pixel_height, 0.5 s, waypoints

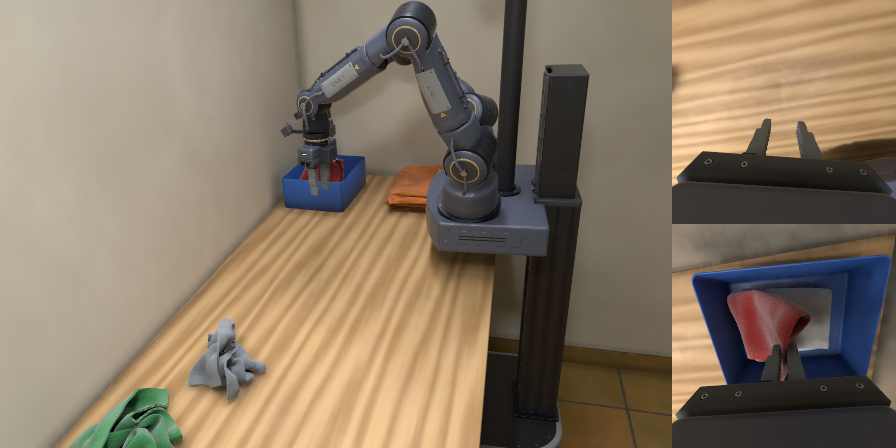R -78 655 2007, 0 100 0, 33 0 95, 8. L -71 557 1453, 0 100 0, 54 0 84, 36. Base. Camera 809, -2 41 91, 100 5 0

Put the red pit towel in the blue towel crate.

R327164107501499500497 L319187252 B500500500
